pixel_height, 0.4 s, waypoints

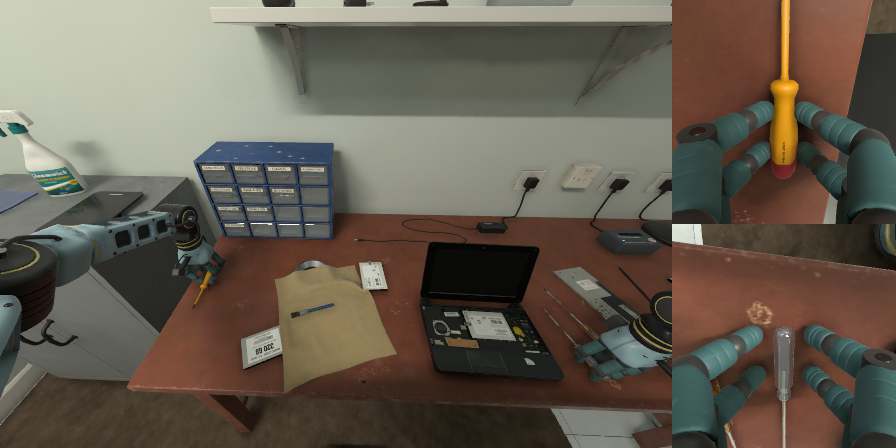R 578 566 196, 0 100 0, -100 0 -9, 30, tips 19 -23 131, 19 23 131, -19 23 131, -19 -23 131. L -385 564 443, 0 100 0, -100 0 2, 13, tips 19 14 130, 19 -15 131, -19 -17 131, -19 17 131. Base. Camera 581, 0 63 77, 100 0 0

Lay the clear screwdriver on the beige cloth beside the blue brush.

R596365013500500500491t500505500i500496500m500496500r500505500 L208274017500500500487t500489495i500518492m500521491r500480491 B500500500
